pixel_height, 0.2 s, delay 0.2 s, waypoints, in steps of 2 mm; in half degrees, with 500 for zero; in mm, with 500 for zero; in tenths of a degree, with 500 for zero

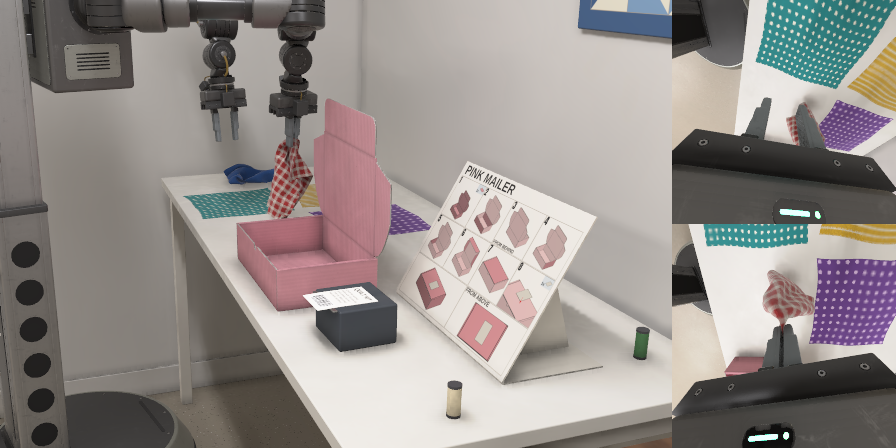R -107 409 2054, -6 99 10, 84 -1 55, 2. L -283 421 2177, 8 99 -13, 89 -1 45, 35. Base. Camera 1412, 0 29 96, 100 -1 0

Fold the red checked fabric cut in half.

R295140501498502499501 L227137493501503501500 B500500499
